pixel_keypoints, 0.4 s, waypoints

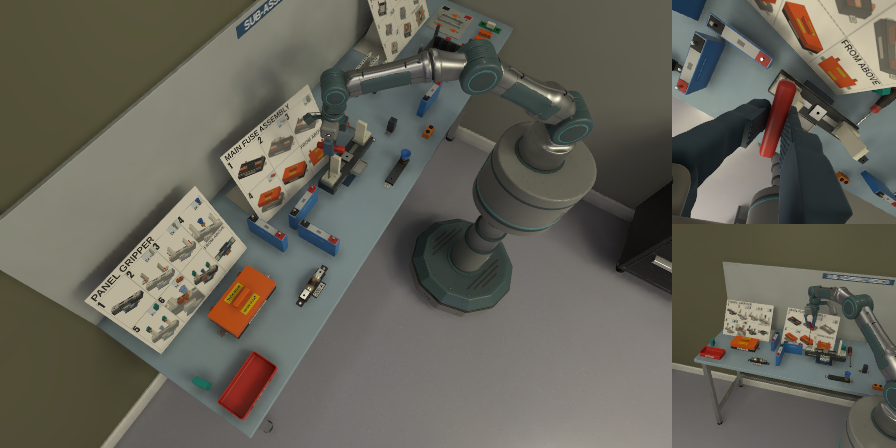R -16 -247 1339, -5 46 89, 22 -86 46, 17. Base. Camera 1334, 6 -47 -88

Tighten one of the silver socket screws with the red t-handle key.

R496346503494387505495380500 B500501500
